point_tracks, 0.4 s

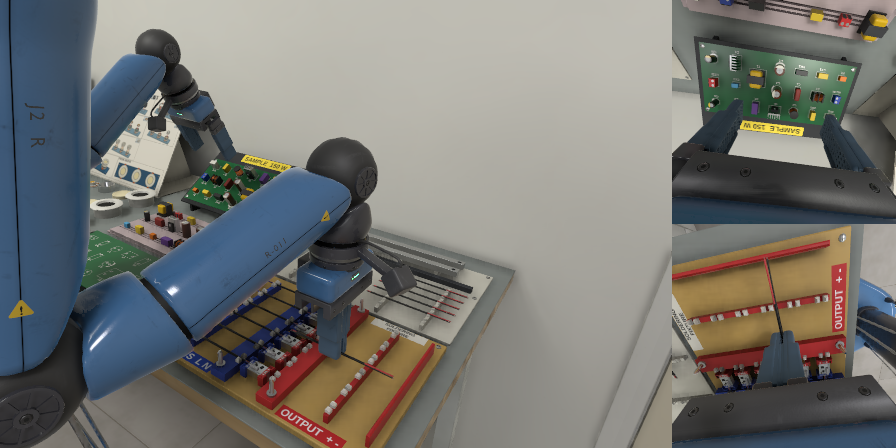R -4 151 549, -4 91 40, -54 32 -78, 2. L -267 -164 941, 22 64 74, -82 -29 49, 94. Base. Camera 1223, 5 -92 -40
0: (336.0, 259.1, 0.500)
1: (336.5, 338.4, 0.557)
2: (326.7, 347.8, 0.540)
10: (184.8, 99.9, 0.853)
11: (193.8, 141.7, 0.969)
12: (229.7, 152.4, 0.913)
base: (0.000, 0.000, 0.000)

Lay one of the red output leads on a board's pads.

0: (309.6, 287.8, 0.467)
1: (311.5, 370.1, 0.523)
2: (301.4, 379.9, 0.507)
10: (184.7, 99.8, 0.853)
11: (193.7, 141.6, 0.969)
12: (229.6, 152.4, 0.913)
